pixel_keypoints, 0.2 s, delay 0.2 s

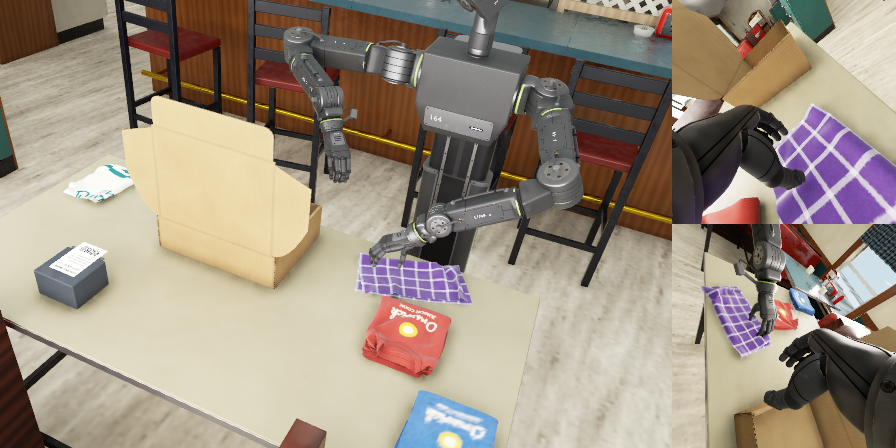R 9 -137 1601, -9 81 57, 36 56 -74, 44, tips 13 11 104, 18 68 106, 3 68 105, -11 68 102, -23 70 92. L 137 101 1578, -17 80 58, 97 23 -3, 53, tips 12 -7 104, 18 -71 105, 4 -72 105, -11 -72 102, -23 -73 92. Base. Camera 1031, 9 -81 -58

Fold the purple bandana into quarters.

R507365500t500499500l500500500 L551504502559561501530553503t500500500i500499500m500500500r500500500l500500500 B500500500
